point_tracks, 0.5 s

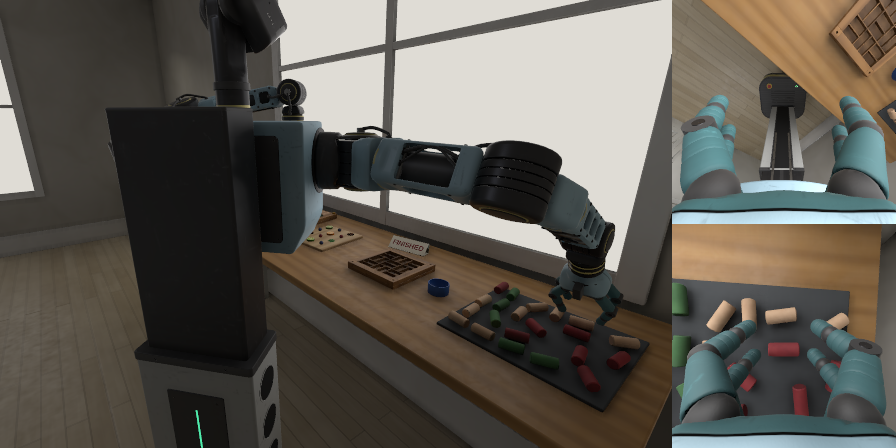R 545 183 773, 38 73 57, 68 21 -71, 56, tips 19 -36 131, 19 36 131, -19 36 131, -19 -36 131. L -116 -138 1000, 0 96 29, 98 6 -20, 112, tips 19 66 131, 19 -66 131, -19 -66 131, -19 66 131. Base. Camera 1283, 0 -96 -29
0: (584.6, 270.5, 0.704)
1: (563.3, 299.8, 0.800)
2: (603.8, 312.7, 0.746)
3: (0.019, -0.036, 0.131)
4: (0.019, 0.036, 0.131)
5: (-0.019, 0.036, 0.131)
6: (-0.019, -0.036, 0.131)
10: (292.5, 130.9, 0.965)
11: (316.4, 175.2, 0.987)
12: (272.3, 173.7, 1.014)
13: (0.019, 0.066, 0.131)
14: (0.019, -0.066, 0.131)
15: (-0.019, -0.066, 0.131)
16: (-0.019, 0.066, 0.131)
base: (0.000, 0.000, 0.000)

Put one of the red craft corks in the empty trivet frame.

0: (583.2, 276.6, 0.708)
1: (562.2, 305.1, 0.803)
2: (602.4, 318.3, 0.750)
10: (292.4, 130.8, 0.965)
11: (316.4, 175.2, 0.987)
12: (272.2, 173.7, 1.013)
